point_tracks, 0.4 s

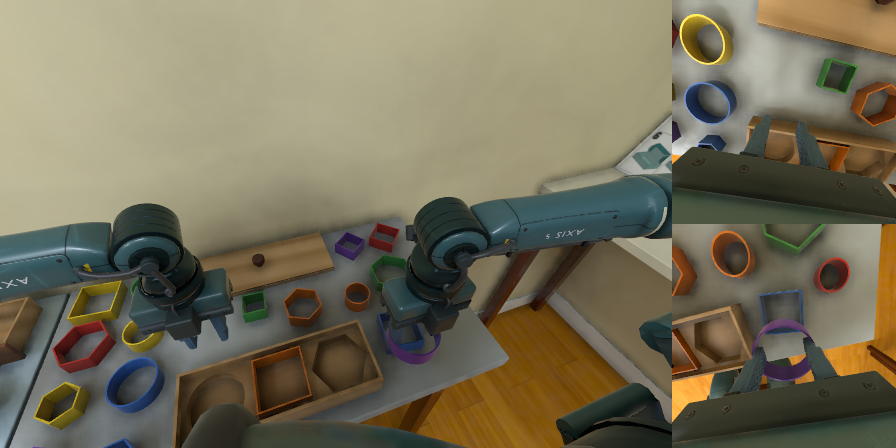R 119 166 452, -1 75 66, 95 -20 23, 53. L -197 171 450, 0 74 67, 96 -19 21, 35. Base. Camera 504, 0 -75 -66
0: (429.5, 282.9, 0.373)
1: (391.0, 337.6, 0.444)
2: (433.0, 324.4, 0.461)
10: (178.1, 288.3, 0.369)
11: (225.1, 329.5, 0.456)
12: (187.4, 339.3, 0.445)
base: (0.000, 0.000, 0.000)

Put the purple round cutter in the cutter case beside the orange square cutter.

0: (352.4, 302.0, 0.352)
1: (323.0, 355.8, 0.423)
2: (372.5, 341.5, 0.440)
10: (124.3, 267.5, 0.396)
11: (178.2, 310.0, 0.483)
12: (141.5, 318.3, 0.472)
